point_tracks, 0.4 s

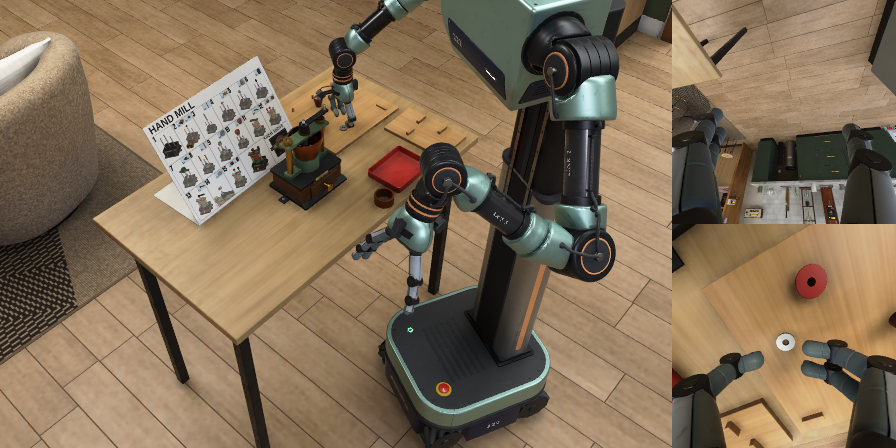R 24 -319 2131, 2 69 73, -42 -65 63, 37, tips 0 -29 132, 12 25 130, -12 24 130. L 88 98 1239, -36 79 49, 52 61 -59, 126, tips 0 75 145, 12 -74 147, -12 -74 147. Base. Camera 1382, -2 -69 -73
0: (342.0, 86.3, 2.044)
1: (346.7, 124.0, 2.114)
2: (338.8, 113.7, 2.149)
3: (0.000, -0.029, 0.132)
4: (0.012, 0.025, 0.130)
5: (-0.012, 0.024, 0.130)
10: (412.4, 224.7, 1.180)
11: (408.3, 306.0, 1.196)
12: (361.8, 252.0, 1.283)
13: (0.000, 0.075, 0.145)
14: (0.012, -0.074, 0.147)
15: (-0.012, -0.074, 0.147)
base: (0.000, 0.000, 0.000)

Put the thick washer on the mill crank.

0: (342.3, 87.0, 2.047)
1: (346.9, 124.6, 2.116)
2: (339.2, 114.2, 2.152)
3: (0.000, -0.027, 0.129)
4: (0.012, 0.026, 0.131)
5: (-0.012, 0.026, 0.130)
10: (412.4, 224.8, 1.180)
11: (408.3, 306.0, 1.196)
12: (361.8, 252.0, 1.283)
